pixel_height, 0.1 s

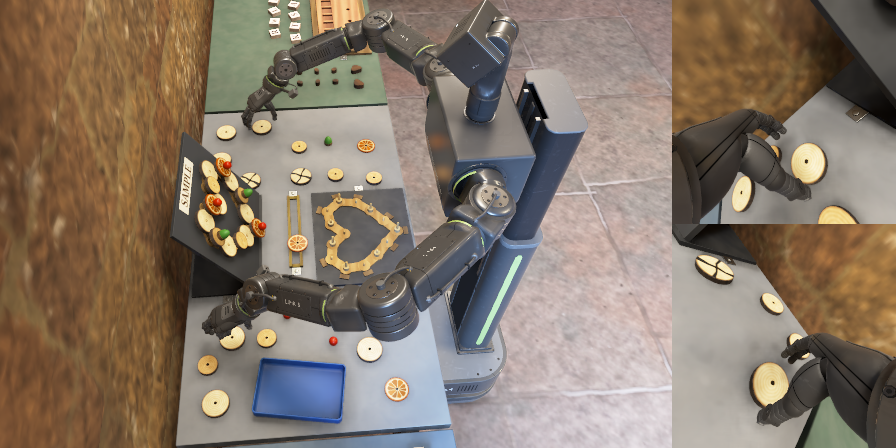R -226 1227 1319, 0 100 0, -91 0 -41, 73, tips 13 -3 104, 20 82 105, 5 82 105, -8 34 56, -18 32 50. L -238 1195 597, 1 100 0, 100 -1 8, 73, tips 13 3 105, 20 -82 105, 5 -82 105, -8 -34 56, -18 -33 50. Base. Camera 1259, 0 80 60, 100 -1 0

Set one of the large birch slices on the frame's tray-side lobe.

R261120032500500500500t500499500i500500500m500500500r500500501l500500500 L230333033500500501501t500500500i500500501m500500500r500500500l500500500 B500500500
